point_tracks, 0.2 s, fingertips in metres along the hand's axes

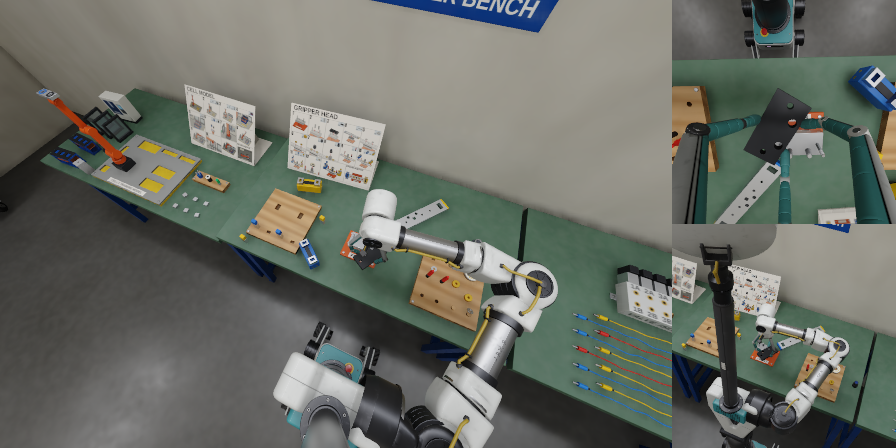R 113 96 882, 1 47 88, -57 -72 39, 61, tips 0 -46 200, 28 18 198, -27 17 198. Base. Camera 972, 0 -47 -88
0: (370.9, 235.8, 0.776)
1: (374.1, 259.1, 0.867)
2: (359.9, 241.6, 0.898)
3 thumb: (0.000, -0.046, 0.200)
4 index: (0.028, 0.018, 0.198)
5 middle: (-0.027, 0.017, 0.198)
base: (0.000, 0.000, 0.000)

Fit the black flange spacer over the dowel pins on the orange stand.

0: (370.4, 223.6, 0.782)
1: (368.4, 247.6, 0.873)
2: (364.6, 230.9, 0.904)
3 thumb: (0.000, -0.023, 0.196)
4 index: (0.023, 0.002, 0.195)
5 middle: (-0.023, 0.002, 0.195)
